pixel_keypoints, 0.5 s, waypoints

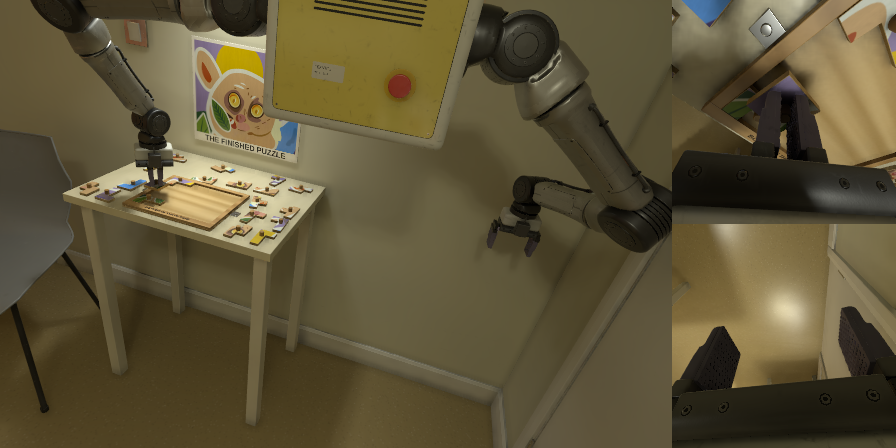R 485 61 1124, -14 86 49, 97 22 -11, 94. L -515 -126 1148, -14 86 49, 90 -9 42, 10. Base. Camera 1340, 14 -86 -49

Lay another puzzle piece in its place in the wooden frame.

R687475500 L317380506324440504317440508 B500500500
